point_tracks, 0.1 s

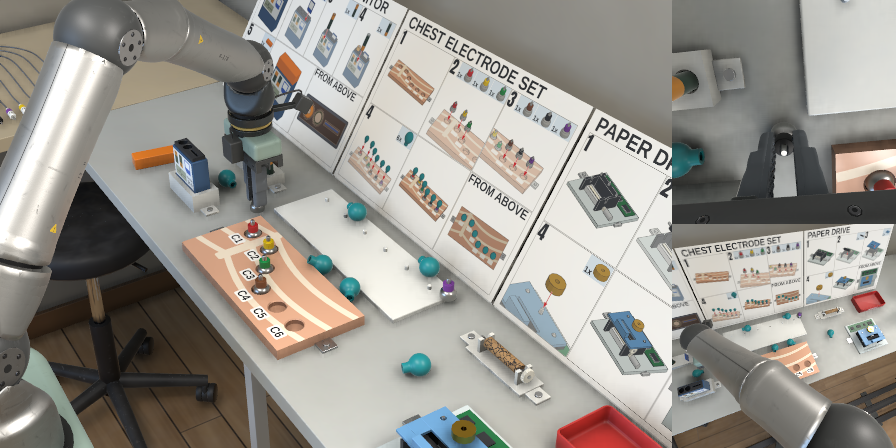R -127 -46 1612, 2 84 55, 51 46 -73, 14. Camera 1707, -2 -84 -55
0: (250.7, 127.4, 1.547)
1: (250.9, 189.6, 1.625)
2: (260.4, 198.9, 1.600)

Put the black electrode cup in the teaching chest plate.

0: (250.1, 118.7, 1.539)
1: (252.1, 183.4, 1.612)
2: (257.9, 189.0, 1.597)
